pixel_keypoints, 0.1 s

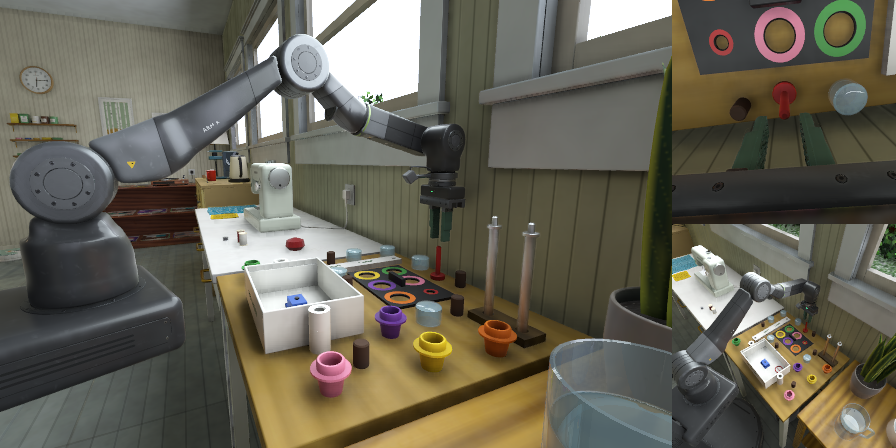R 255 27 837, 1 98 19, -36 -17 92, 30. Base. Camera 298, -1 -98 -19

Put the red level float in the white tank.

R604456505609531505596525504 B500500500
